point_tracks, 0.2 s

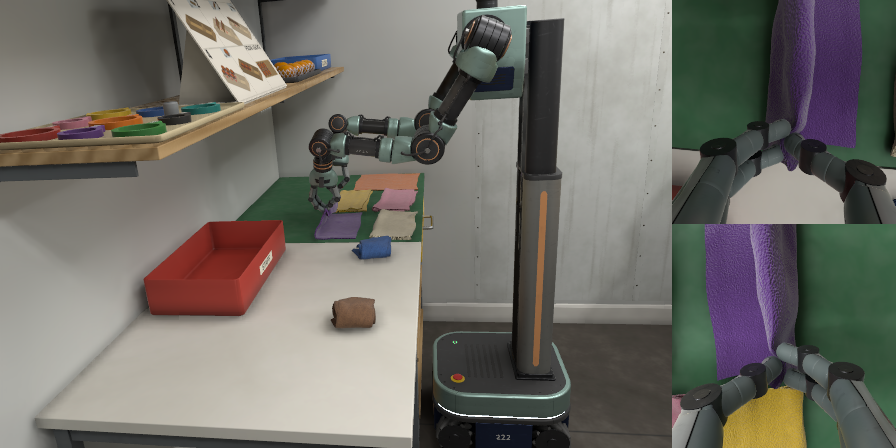R -6 -125 1984, -7 100 5, -99 -7 13, 0, tips 0 -10 143, 12 2 147, -12 6 144. L -37 -56 1787, 2 80 60, 99 7 -13, 0, tips 0 9 143, 12 -3 146, -12 -6 143. Base. Camera 630, -7 -94 -32
0: (335.6, 155.4, 1.978)
1: (336.2, 188.7, 1.983)
2: (330.7, 188.4, 1.986)
3: (0.000, -0.010, 0.143)
4: (0.012, 0.002, 0.147)
5: (-0.012, 0.006, 0.144)
10: (322.3, 174.6, 1.716)
11: (326.7, 206.1, 1.786)
12: (320.7, 205.7, 1.789)
13: (0.000, 0.009, 0.143)
14: (0.012, -0.003, 0.146)
15: (-0.012, -0.006, 0.143)
base: (0.000, 0.000, 0.000)

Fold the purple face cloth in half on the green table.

0: (337.8, 157.6, 1.983)
1: (341.7, 190.6, 1.984)
2: (336.3, 190.8, 1.987)
3: (0.000, 0.010, 0.133)
4: (0.012, -0.020, 0.134)
5: (-0.012, -0.006, 0.138)
10: (325.5, 177.1, 1.718)
11: (333.4, 208.1, 1.787)
12: (327.4, 208.4, 1.790)
13: (0.000, -0.010, 0.132)
14: (0.012, 0.017, 0.135)
15: (-0.012, 0.003, 0.139)
